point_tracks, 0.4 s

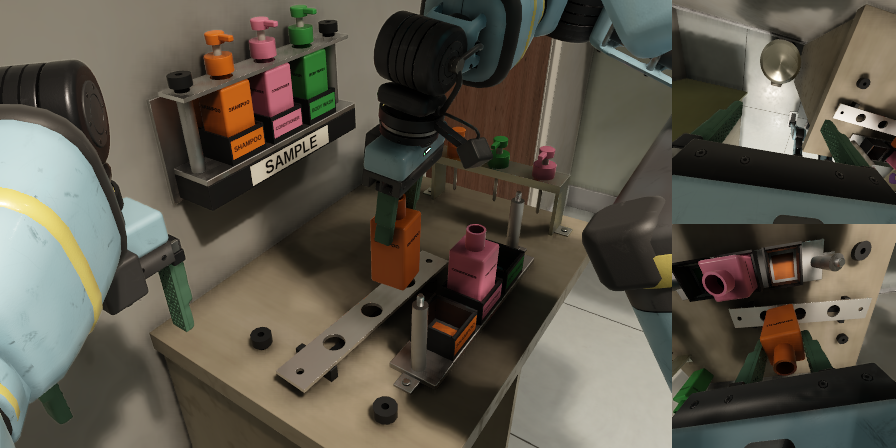R 72 -2 675, -5 80 60, -53 48 -70, 47. L -176 110 462, 6 84 54, 61 -46 65, 110. Base. Camera 1309, -6 -84 -54
0: (407.7, 132.4, 0.604)
1: (406.9, 208.5, 0.699)
2: (381.5, 234.9, 0.652)
10: (79.1, 235.7, 0.397)
11: (184.3, 311.8, 0.504)
12: (49.3, 408.3, 0.420)
base: (0.000, 0.000, 0.000)

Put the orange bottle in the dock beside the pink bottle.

0: (464.5, 143.9, 0.552)
1: (457.5, 226.0, 0.644)
2: (430.6, 252.5, 0.603)
10: (79.3, 235.7, 0.397)
11: (184.4, 311.9, 0.504)
12: (49.4, 408.3, 0.419)
